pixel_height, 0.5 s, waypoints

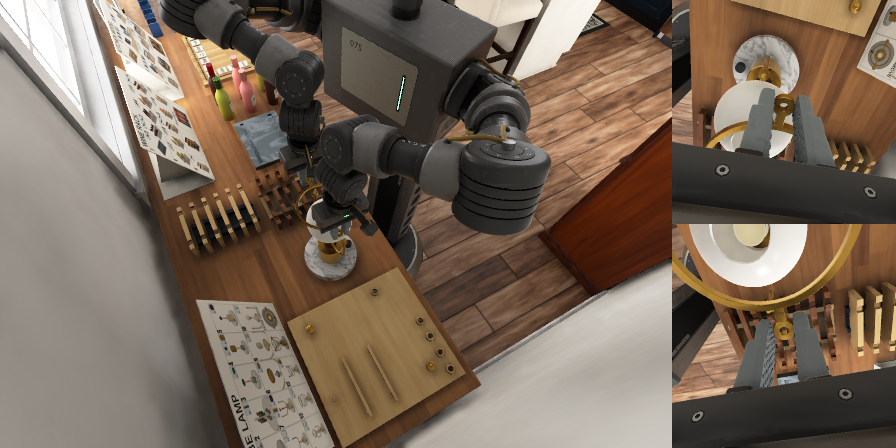R -67 721 535, 0 100 0, -89 1 -46, 18. L 11 719 383, 0 100 0, -88 0 -47, 18. Base. Camera 1079, 0 87 49, 100 0 0

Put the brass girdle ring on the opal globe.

R314180320500501501482 L344231321500501500483 B500500500
